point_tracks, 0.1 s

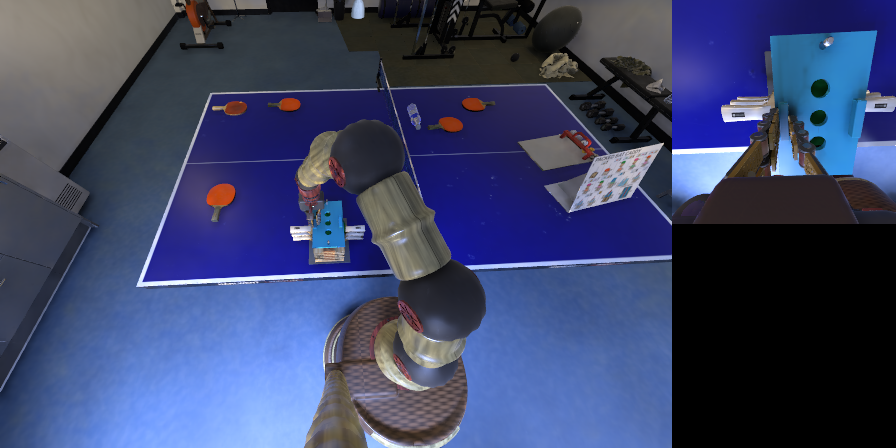R -91 -13 966, 0 50 87, 100 -4 3, 13. Base. Head -3 60. Camera 1037, 0 -49 -87
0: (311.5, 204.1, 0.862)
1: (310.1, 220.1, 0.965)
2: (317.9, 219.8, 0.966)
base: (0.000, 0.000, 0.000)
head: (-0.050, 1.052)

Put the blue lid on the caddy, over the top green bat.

0: (311.7, 206.2, 0.874)
1: (312.0, 221.7, 0.978)
2: (316.6, 221.5, 0.978)
